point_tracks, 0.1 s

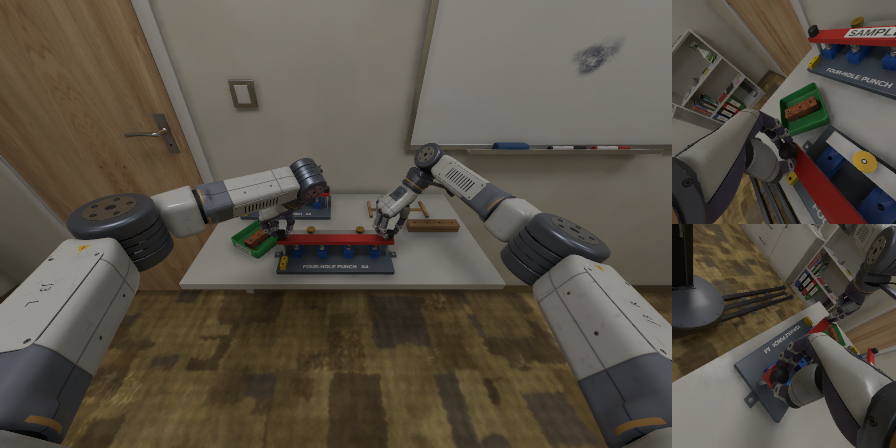R 157 24 670, 0 78 62, -93 23 -30, 19, tips 15 29 124, 24 64 124, 6 63 124, -10 40 62, -21 39 56. L -159 25 670, 0 79 62, 95 19 -24, 19, tips 15 -29 124, 24 -63 125, 6 -63 124, -10 -40 62, -21 -39 56. Base. Head 0 38. Camera 528, 0 -79 -62
0: (395.7, 196.0, 0.595)
1: (394.6, 229.7, 0.676)
2: (383.0, 233.0, 0.664)
3: (0.015, 0.029, 0.124)
4: (0.024, 0.064, 0.124)
5: (0.006, 0.063, 0.124)
6: (-0.010, 0.040, 0.062)
7: (-0.021, 0.039, 0.056)
10: (273.4, 196.2, 0.595)
11: (286.2, 233.0, 0.665)
12: (274.3, 230.3, 0.674)
13: (0.015, -0.029, 0.124)
14: (0.024, -0.063, 0.125)
15: (0.006, -0.063, 0.124)
16: (-0.010, -0.040, 0.062)
17: (-0.021, -0.039, 0.056)
base: (0.000, 0.000, 0.000)
head: (0.003, 0.666)

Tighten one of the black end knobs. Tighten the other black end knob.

0: (395.4, 195.8, 0.594)
1: (392.9, 231.3, 0.668)
2: (384.6, 231.1, 0.669)
3: (0.018, 0.055, 0.115)
4: (0.022, 0.053, 0.121)
5: (0.006, 0.053, 0.120)
6: (-0.010, 0.040, 0.059)
7: (-0.020, 0.040, 0.054)
10: (273.1, 195.8, 0.594)
11: (282.4, 233.2, 0.662)
12: (277.4, 229.5, 0.675)
13: (0.017, -0.051, 0.117)
14: (0.022, -0.051, 0.121)
15: (0.006, -0.053, 0.121)
16: (-0.010, -0.040, 0.059)
17: (-0.021, -0.039, 0.055)
